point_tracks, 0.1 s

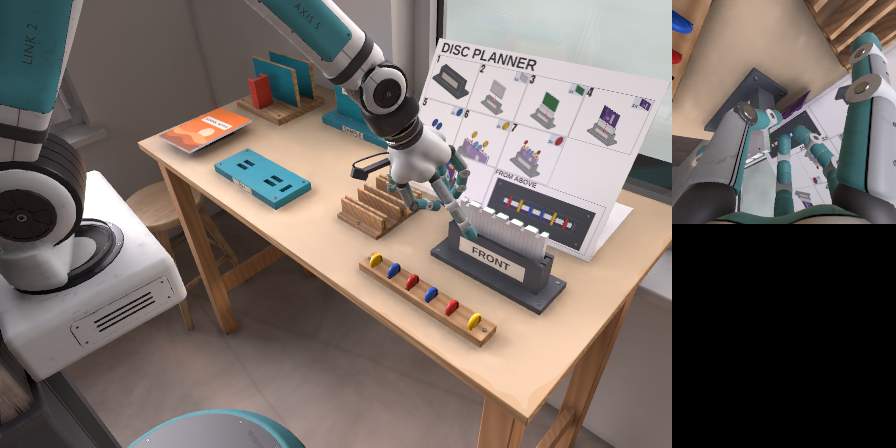R 181 -46 826, 50 58 64, 70 -71 8, 21, tips 0 -17 145, 101 -33 138, 11 15 145, -11 16 145, -102 -33 138. Camera 1395, -10 -78 -61
0: (412.7, 148.2, 0.749)
1: (432.8, 204.2, 0.824)
2: (449.2, 187.3, 0.828)
3: (0.000, -0.017, 0.145)
4: (0.101, -0.033, 0.138)
5: (0.011, 0.015, 0.145)
6: (-0.011, 0.016, 0.145)
7: (-0.102, -0.033, 0.138)

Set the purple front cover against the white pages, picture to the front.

0: (415.7, 152.2, 0.759)
1: (437.7, 204.7, 0.835)
2: (449.0, 193.0, 0.838)
3: (0.000, -0.009, 0.141)
4: (0.099, -0.032, 0.139)
5: (0.007, 0.009, 0.142)
6: (-0.007, 0.010, 0.142)
7: (-0.099, -0.032, 0.140)
